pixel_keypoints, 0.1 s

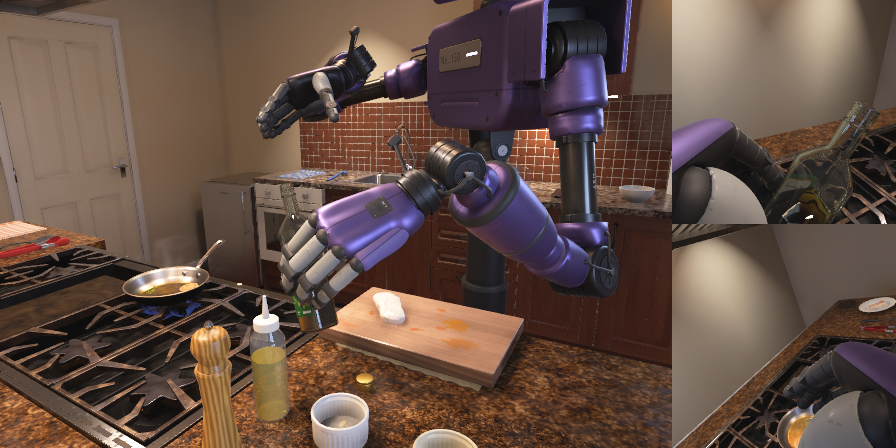R -103 -290 1269, -8 77 -64, -99 2 16, 168, tips 26 -19 216, 37 182 218, 7 183 219, -22 184 213, -49 181 180. L -52 94 895, -48 67 56, 70 -9 71, 55, tips 26 -42 217, 36 -123 219, 7 -124 219, -22 -120 213, -48 -122 191. Camera 504, -3 -97 -25

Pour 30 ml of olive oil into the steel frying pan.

R467302500495338500429344500t500500500 L476499538460560523437565535t503468492i499518496m500509498r500504499l500500500
